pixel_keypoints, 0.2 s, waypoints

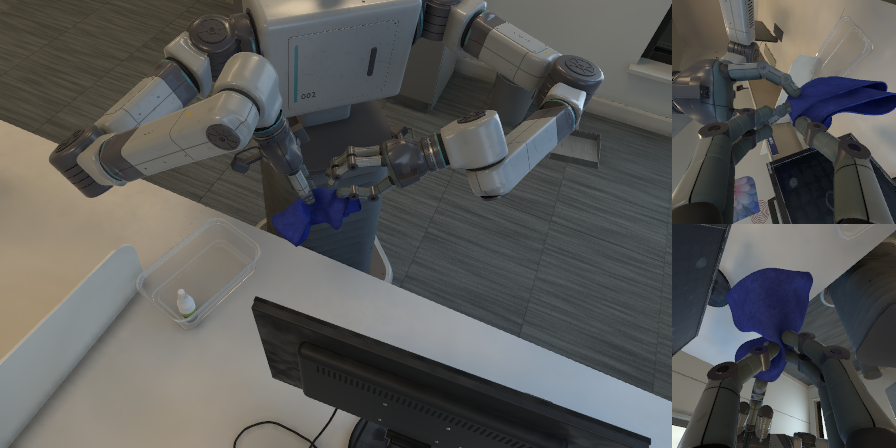R -53 -57 895, 31 58 75, -35 -67 66, 2, tips 0 -13 146, 12 6 147, -12 6 148. L 6 -67 864, -92 29 28, 39 55 73, 24, tips 0 21 146, 12 -20 147, -12 -20 146. Camera 1080, 4 -61 -79

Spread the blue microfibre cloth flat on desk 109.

R442379500471455502468446498t500510496i500492497m500492497 L569411504506456505495428501t500500499i500500500m500500500
